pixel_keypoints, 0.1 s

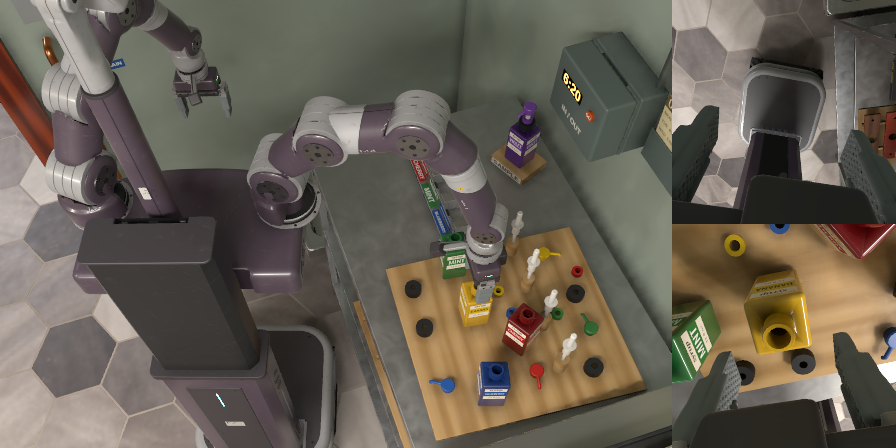R 292 117 1481, 8 54 84, 16 82 -54, 72. L -309 -272 1715, 8 54 84, 100 -1 -8, 94. Base. Camera 1511, -8 -54 -84

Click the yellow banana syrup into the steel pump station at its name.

R646540504 L359276500394329500348331500 B500500500
